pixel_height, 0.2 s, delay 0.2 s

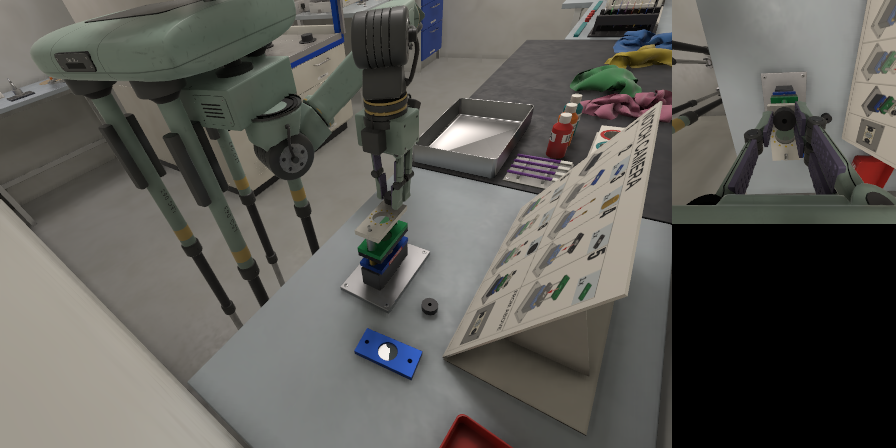R 42 355 494, 0 100 0, 77 0 -64, 26. Base. Camera 532, -10 64 76, 99 16 0

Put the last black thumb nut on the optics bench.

R391187184500503500495 B500500500
